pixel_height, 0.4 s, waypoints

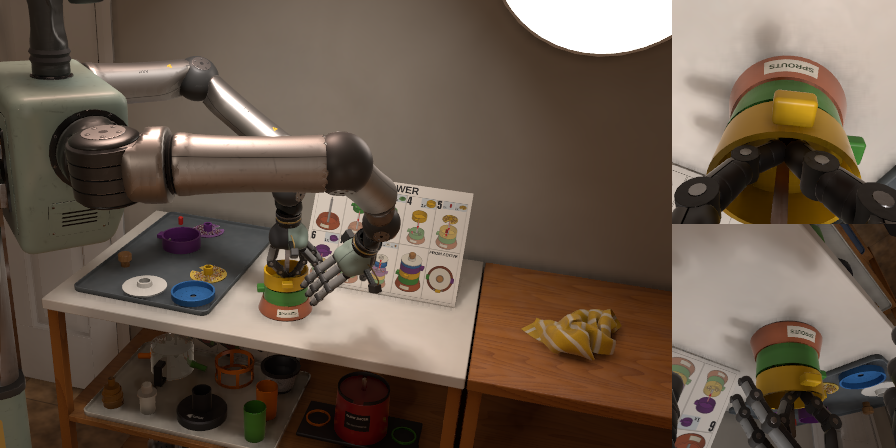R 49 770 1459, -32 84 44, -81 0 -59, 126, tips 0 -75 145, 23 74 147, 0 74 147, -23 74 147. L -67 820 1593, 2 99 16, -99 4 -14, 0, tips 0 9 145, 23 -87 141, 0 -5 147, -23 -87 141. Base. Camera 937, 2 39 92, 100 -6 0

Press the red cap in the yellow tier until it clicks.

R337282168500500500500t500500500i500500500m500500500r500500500 L274263147502528501542t500522500i500484488m500476500r500484489 B500500500
